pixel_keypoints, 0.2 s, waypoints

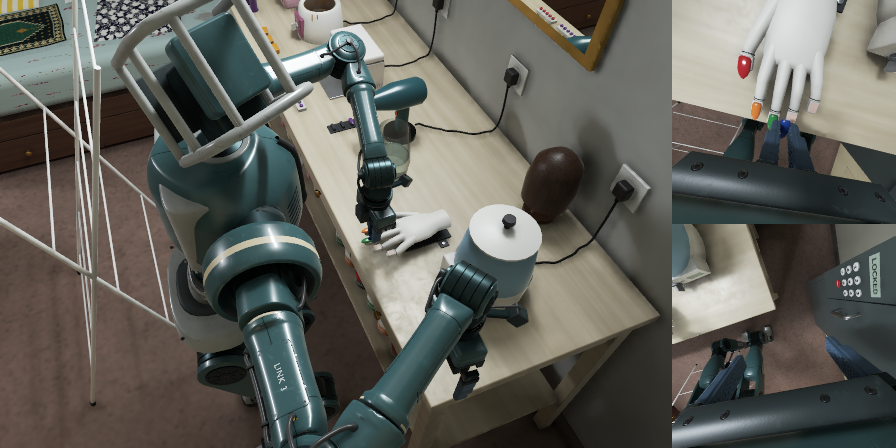R 176 216 871, 1 63 78, 27 75 -61, 110. L 91 24 1298, 1 63 78, 40 71 -58, 12. Base. Camera 1117, -1 -63 -78

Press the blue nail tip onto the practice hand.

R619645500 L541470495541524498537514493 B500500500
